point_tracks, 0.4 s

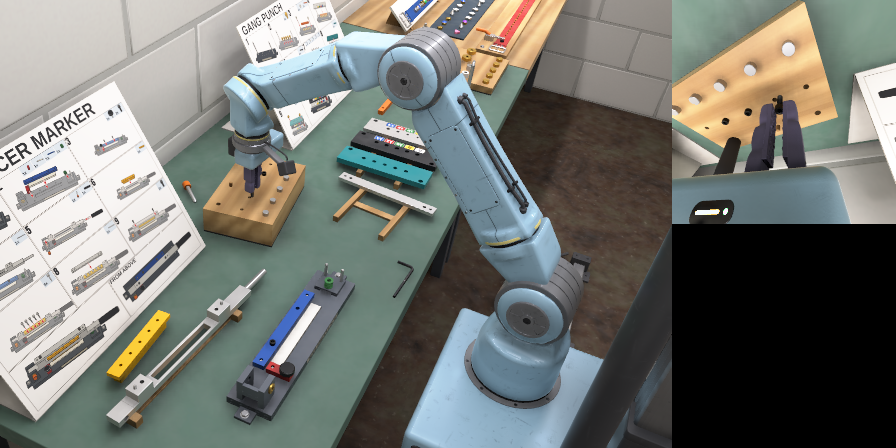R -161 -75 1292, -9 78 62, -49 51 -71, 9. Base. Camera 1717, 9 -78 -62
0: (251.1, 129.0, 1.218)
1: (254.6, 180.1, 1.302)
2: (245.9, 187.2, 1.282)
base: (0.000, 0.000, 0.000)

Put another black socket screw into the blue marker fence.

0: (259.4, 138.4, 1.180)
1: (257.3, 190.9, 1.261)
2: (258.8, 197.4, 1.246)
